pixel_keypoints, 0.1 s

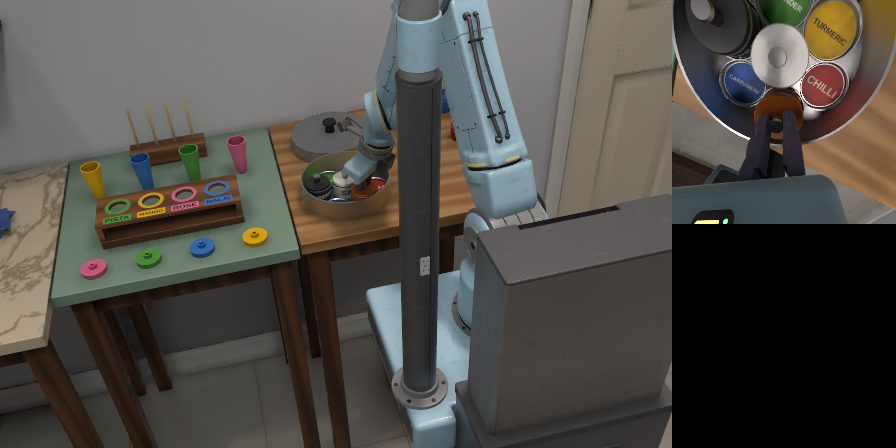R 63 -93 1489, -16 64 75, 59 -54 59, 14. Base. Camera 1798, -8 -77 -63

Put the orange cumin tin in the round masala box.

R540373501526438504531431498 B500500500
